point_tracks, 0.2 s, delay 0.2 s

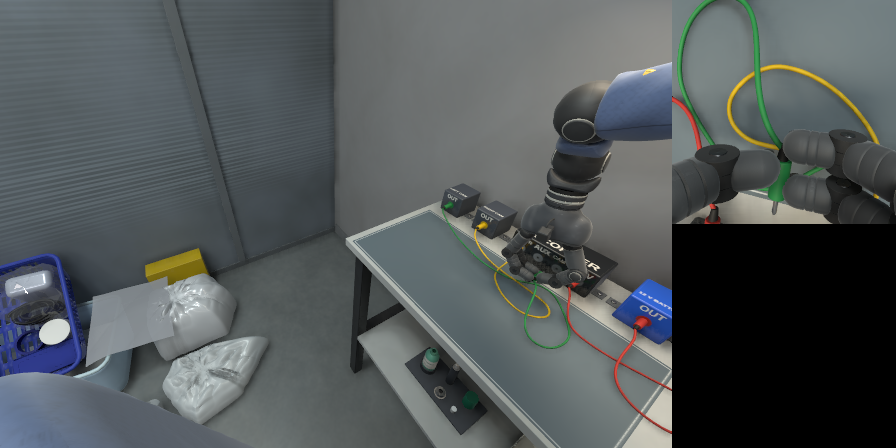R 434 119 620, 3 88 47, -61 -36 70, 1, tips 0 -14 159, 15 9 160, -15 10 160. Base. Camera 523, 0 -79 -61
0: (551.6, 229.6, 0.564)
1: (538.9, 279.8, 0.613)
2: (528.2, 275.0, 0.628)
3: (0.000, -0.014, 0.159)
4: (0.015, 0.009, 0.160)
5: (-0.015, 0.010, 0.160)
base: (0.000, 0.000, 0.000)

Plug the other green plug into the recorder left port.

0: (559.3, 234.0, 0.584)
1: (546.8, 282.4, 0.633)
2: (536.9, 278.0, 0.647)
3: (0.000, 0.007, 0.144)
4: (0.015, -0.009, 0.149)
5: (-0.015, -0.009, 0.149)
base: (0.000, 0.000, 0.001)
